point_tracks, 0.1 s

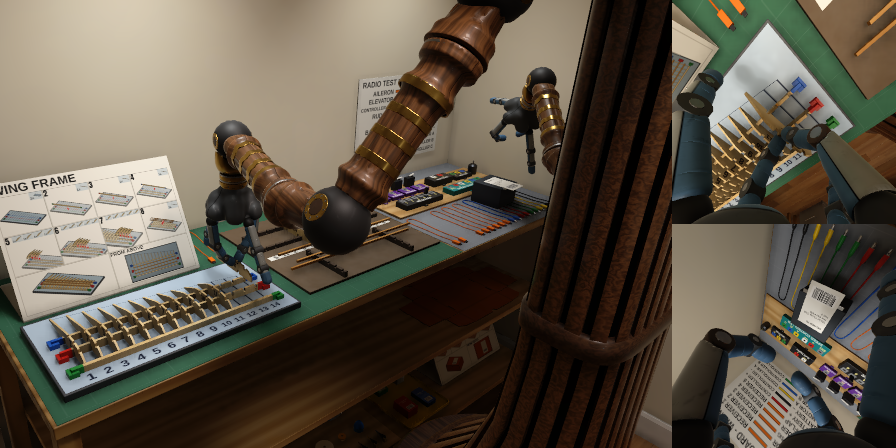R 583 -290 1918, -5 44 90, -95 26 -18, 37, tips 0 -29 163, 146 0 157, 0 28 163, -146 0 158. L -235 79 1325, -6 91 41, 74 -24 64, 0, tips 0 8 177, 116 0 177, 0 -9 177, -126 0 173. Base. Camera 1483, 5 -91 -40
0: (521.3, 114.4, 1.810)
1: (516.7, 134.3, 1.923)
2: (501.5, 138.3, 1.913)
3: (0.000, -0.029, 0.163)
4: (0.146, 0.000, 0.157)
5: (0.000, 0.028, 0.163)
6: (-0.146, 0.000, 0.158)
10: (232.8, 209.3, 1.277)
11: (237.2, 255.9, 1.332)
12: (229.9, 258.2, 1.319)
13: (0.000, 0.008, 0.177)
14: (0.116, 0.000, 0.177)
15: (0.000, -0.009, 0.177)
16: (-0.126, 0.000, 0.173)
base: (0.000, 0.000, 0.000)

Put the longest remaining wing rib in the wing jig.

0: (521.2, 114.4, 1.811)
1: (516.7, 134.3, 1.923)
2: (501.4, 138.3, 1.913)
10: (226.7, 219.7, 1.263)
11: (231.4, 266.5, 1.317)
12: (223.9, 269.0, 1.304)
13: (0.000, -0.021, 0.156)
14: (0.116, 0.000, 0.176)
15: (0.000, 0.031, 0.141)
16: (-0.130, 0.000, 0.170)
